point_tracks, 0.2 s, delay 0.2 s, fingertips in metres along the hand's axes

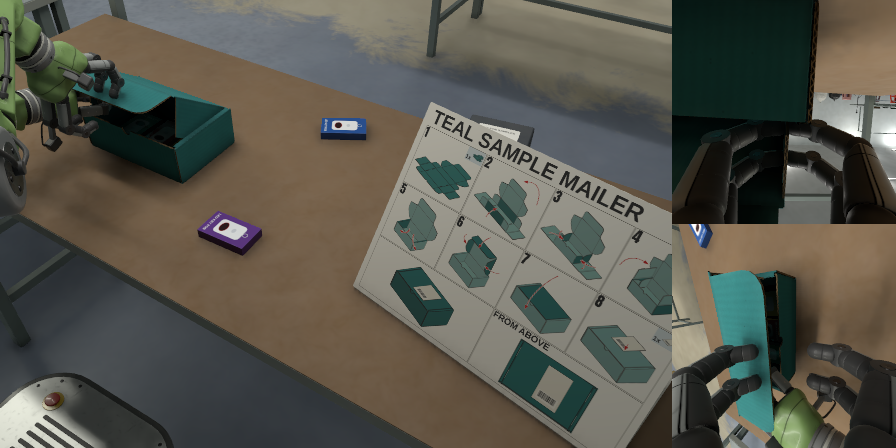R -403 -194 1054, 26 36 89, -46 86 -22, 47, tips 18 -32 131, 18 31 131, -18 32 130, -18 -33 131. L -449 -259 1194, 49 -35 80, -86 -32 39, 0, tips 19 9 130, 18 -5 131, -18 -6 130, -18 9 130. Base. Camera 1494, 0 -74 -67
0: (51.0, 67.4, 0.947)
1: (108.8, 92.8, 1.062)
2: (87.4, 125.3, 1.047)
3 thumb: (0.018, -0.032, 0.131)
4 index: (0.018, 0.031, 0.131)
5 middle: (-0.018, 0.032, 0.130)
6 ring: (-0.018, -0.033, 0.131)
10: (48.5, 100.8, 1.098)
11: (98.4, 87.5, 1.197)
12: (105.8, 89.9, 1.190)
13 thumb: (0.019, 0.009, 0.130)
14 index: (0.018, -0.005, 0.131)
15 middle: (-0.018, -0.006, 0.130)
16 ring: (-0.018, 0.009, 0.130)
base: (0.000, 0.000, 0.000)

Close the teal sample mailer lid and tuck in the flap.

0: (47.1, 49.8, 0.930)
1: (105.8, 78.4, 1.044)
2: (84.3, 110.4, 1.030)
3 thumb: (0.018, -0.030, 0.131)
5 middle: (-0.018, 0.032, 0.131)
6 ring: (-0.018, -0.031, 0.131)
10: (48.3, 100.1, 1.097)
11: (98.2, 87.1, 1.197)
12: (105.7, 89.5, 1.189)
13 thumb: (0.019, -0.001, 0.124)
14 index: (0.018, 0.015, 0.114)
15 middle: (-0.018, 0.014, 0.113)
16 ring: (-0.018, -0.010, 0.119)
